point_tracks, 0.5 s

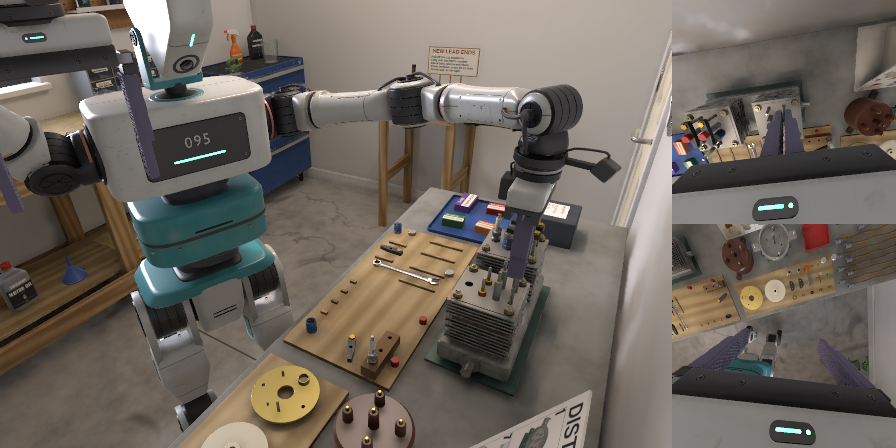R -280 -48 490, 5 86 50, -83 31 -46, 128. L 295 72 712, 4 86 50, -54 44 -71, 5. Base. Camera 652, -5 -86 -50
0: (45.0, 69.3, 0.430)
1: (153.2, 164.2, 0.524)
2: (8.1, 199.3, 0.456)
10: (529.6, 201.7, 0.651)
11: (514.4, 271.0, 0.703)
12: (518.1, 263.2, 0.721)
base: (0.000, 0.000, 0.000)

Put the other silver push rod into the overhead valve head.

10: (528.3, 208.6, 0.658)
11: (513.7, 276.0, 0.711)
12: (516.7, 269.7, 0.725)
